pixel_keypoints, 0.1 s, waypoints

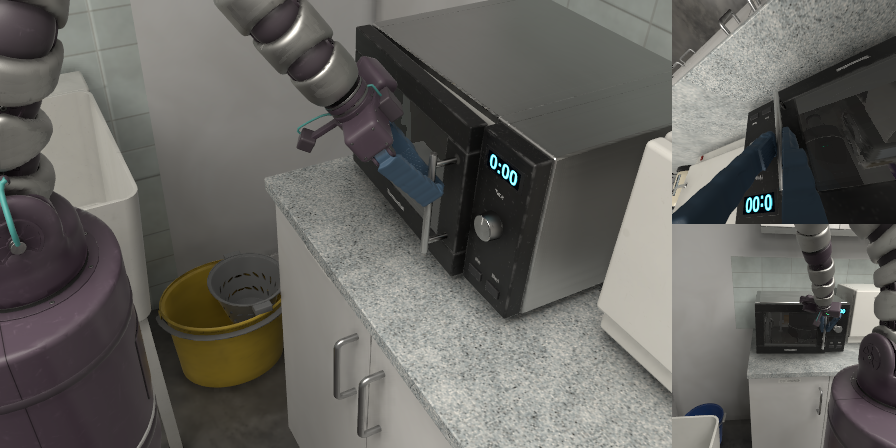R 139 -51 1069, 63 59 51, -6 -61 79, 11. Camera 1670, 0 -79 -61

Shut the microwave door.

R553370498604450505600438497
